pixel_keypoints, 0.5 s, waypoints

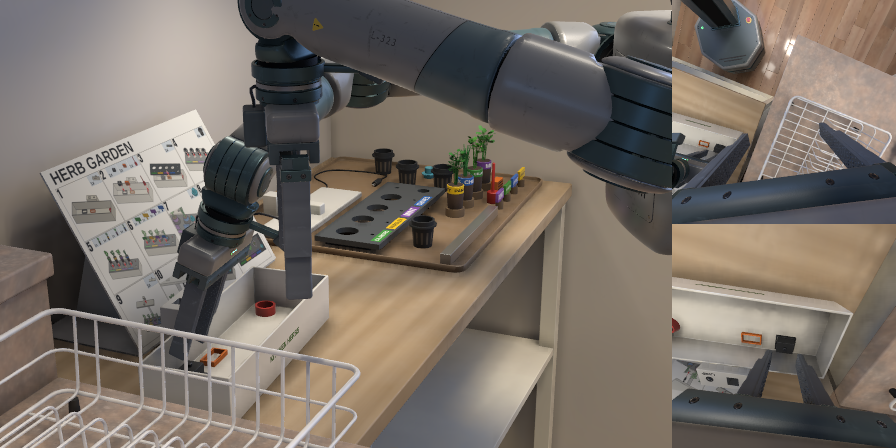R -197 156 1438, -29 86 42, -34 31 -89, 44. L -42 36 1079, 2 94 33, 9 33 -94, 128. Base. Camera 697, -2 -94 -33

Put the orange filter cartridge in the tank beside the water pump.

R397466543396567541362583550 L454380500463594500454514500 B500500500
